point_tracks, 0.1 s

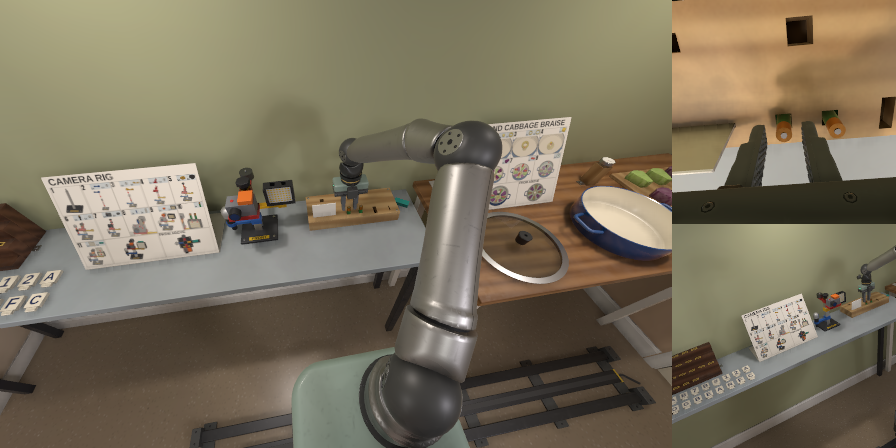R 47 -64 890, 0 65 76, 99 -12 10, 30. Base. Camera 721, 0 -64 -76
0: (349.6, 178.8, 0.799)
1: (341.3, 205.8, 0.888)
2: (354.9, 204.2, 0.893)
base: (0.000, 0.000, 0.000)

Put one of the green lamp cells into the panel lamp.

0: (349.5, 180.3, 0.803)
1: (341.2, 207.0, 0.892)
2: (354.8, 205.4, 0.897)
